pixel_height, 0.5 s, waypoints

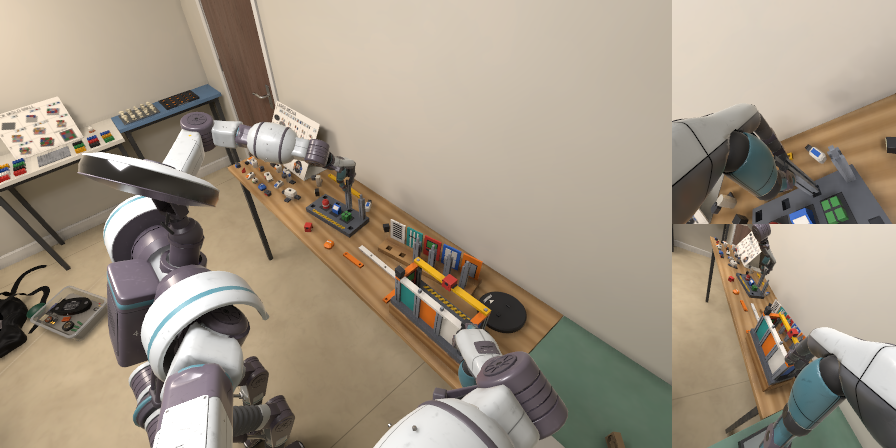R 183 721 296, 0 100 0, 13 0 99, 119, tips 21 -14 152, 30 130 154, 6 130 154. L -50 895 1186, 1 100 3, -64 3 -76, 4, tips 22 -42 153, 24 -76 155, 8 -55 79. Camera 1065, -7 68 73, 99 11 0

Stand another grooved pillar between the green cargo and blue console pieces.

R465375344t500500500i500500500m500500500 L346186160500500500497t502488497i502511497m500500500
